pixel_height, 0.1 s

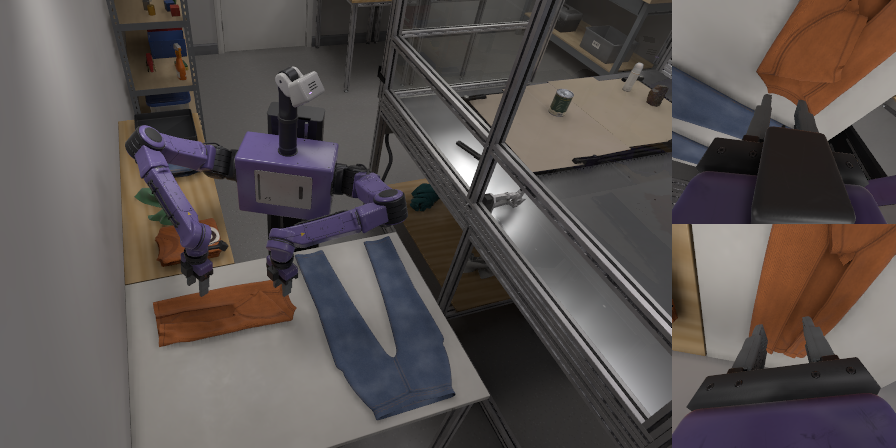R -342 1225 932, -8 99 -10, 76 -1 -65, 51. L -79 1214 934, 0 100 0, -69 0 73, 35. Base. Camera 1329, 5 70 71, 100 -7 0

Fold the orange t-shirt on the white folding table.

R211280105497480502496 L283289115500478500500 B500500500
